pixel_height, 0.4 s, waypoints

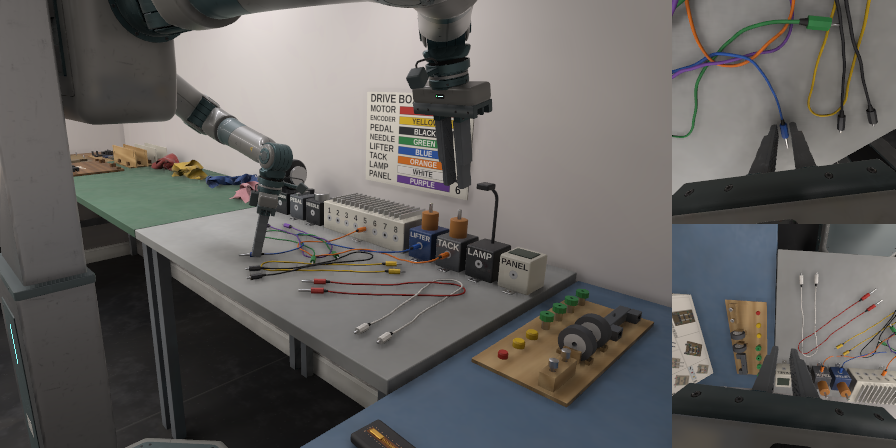R 214 165 852, 18 97 14, -60 -1 80, 22. L -213 441 1254, -22 97 -3, 14 0 -99, 22. Base. Camera 460, 0 28 96, 100 0 0

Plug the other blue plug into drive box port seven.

R456178295 L256250017500500499491
